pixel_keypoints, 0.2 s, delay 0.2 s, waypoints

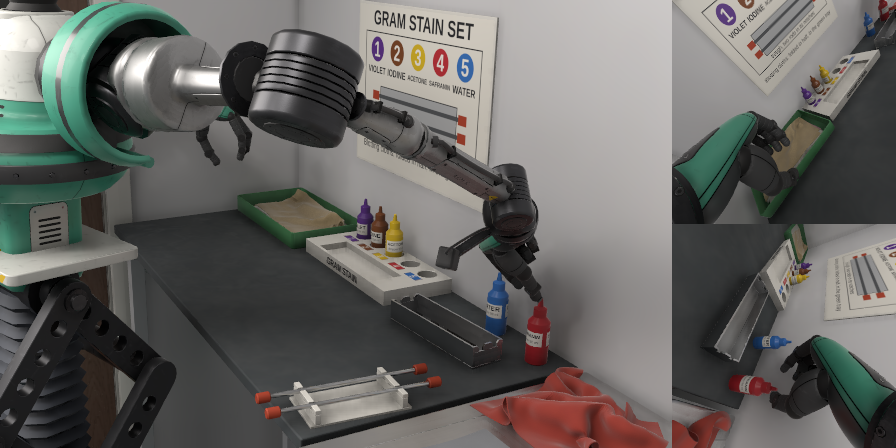R 265 89 1223, 53 73 43, -32 -30 90, 19, tips 15 24 124, 15 71 126, 6 44 74, -10 40 66, -21 39 60. L -216 -135 1740, 23 93 29, -97 22 6, 34, tips 15 -23 124, 21 -72 125, 4 -72 125, -13 -72 122, -27 -74 109. Base. Camera 1422, 1 -95 -31

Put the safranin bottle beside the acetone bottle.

R647499500693599502680586498t500500500i500500500m500500500r500500500l500500500 L374311500377402500406392500t500500500i500500500m500500500r500500500l500500500 B500500500
